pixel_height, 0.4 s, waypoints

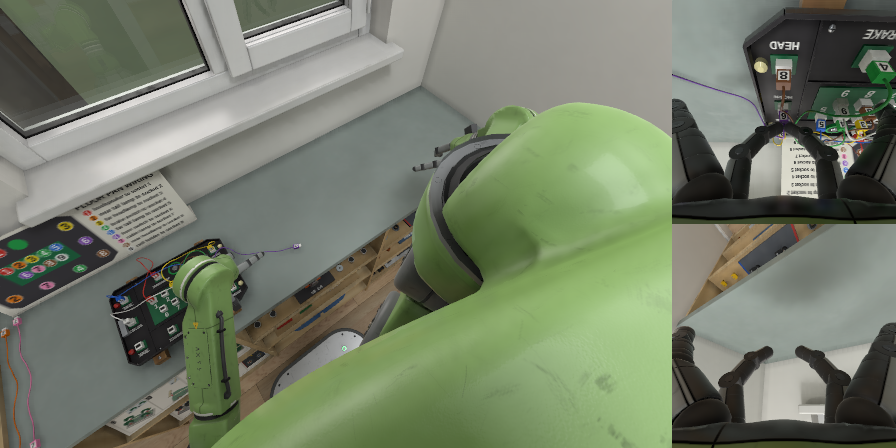R 321 585 539, -7 87 49, -99 0 -14, 126, tips 18 -98 131, 18 104 128, -18 21 146, -18 -22 147. L -298 675 240, -29 87 40, -81 0 -59, 126, tips 18 98 131, 18 -104 128, -18 -8 146, -18 8 146. Base. Camera 732, 0 87 49, 100 0 0

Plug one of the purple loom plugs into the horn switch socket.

R448158147t500500500i500500500m500500501r500500500 L220269056500500500500t500500500m500509496r500491496 B500500500
